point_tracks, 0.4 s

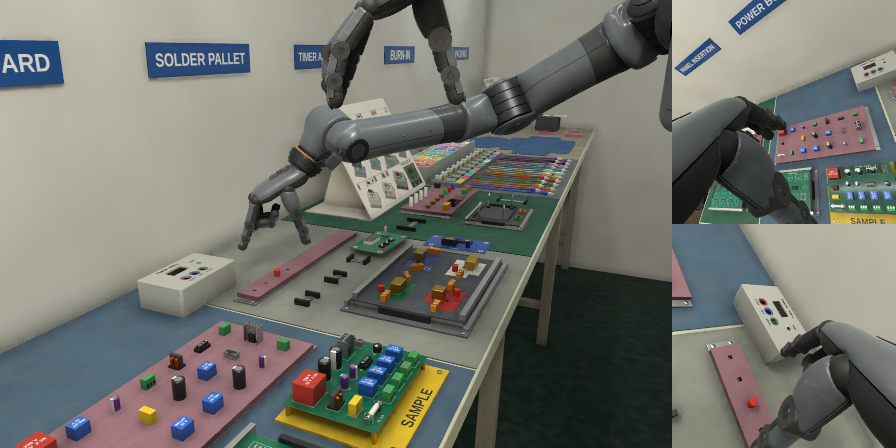R -112 27 1000, 0 96 29, -99 4 -13, 67, tips 17 -10 123, 29 102 125, 6 44 75, -13 40 67. L 59 -131 552, 1 96 30, 100 0 -2, 96, tips 17 13 122, 29 -106 123, 6 -107 125, -18 -107 121. Base. Camera 401, -1 -96 -30
0: (270.2, 172.4, 0.965)
1: (296.7, 236.8, 1.006)
2: (248.3, 239.0, 0.994)
3: (0.017, -0.010, 0.123)
4: (0.029, 0.102, 0.125)
5: (0.006, 0.044, 0.075)
6: (-0.013, 0.040, 0.067)
10: (398.0, -41.5, 0.516)
11: (453.5, 90.5, 0.551)
12: (336.5, 91.3, 0.553)
13: (0.017, 0.013, 0.122)
14: (0.029, -0.106, 0.123)
15: (0.006, -0.107, 0.125)
16: (-0.018, -0.107, 0.121)
base: (0.000, 0.000, 0.000)

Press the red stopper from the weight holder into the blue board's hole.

0: (270.6, 172.9, 0.964)
1: (295.9, 237.5, 1.004)
2: (249.9, 239.3, 0.995)
3: (0.016, -0.004, 0.124)
4: (0.028, 0.100, 0.125)
5: (0.006, 0.044, 0.074)
10: (398.0, -41.5, 0.516)
11: (453.6, 90.5, 0.550)
12: (336.5, 91.3, 0.553)
